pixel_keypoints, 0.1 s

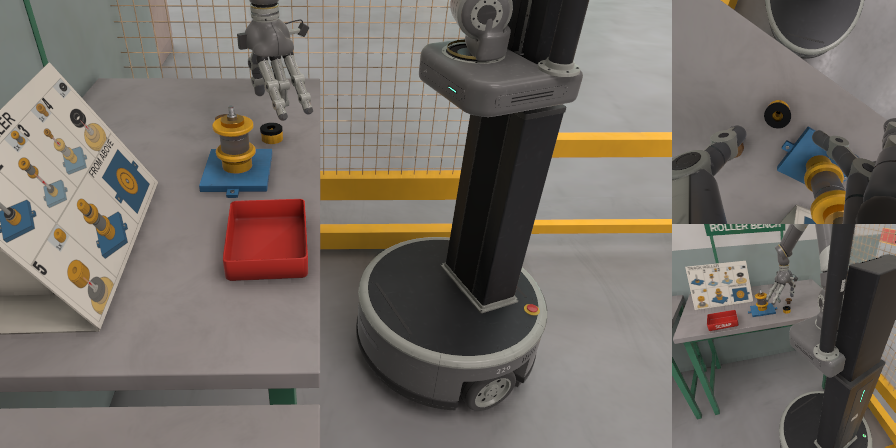R -149 -291 1274, 0 81 59, 51 51 -70, 90, tips 0 -64 176, 30 124 157, 0 49 178, -30 125 157. Camera 1490, 1 -81 -59

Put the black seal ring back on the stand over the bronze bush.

R431253523422318514447338530t500509500i500499501m500495500r500500500
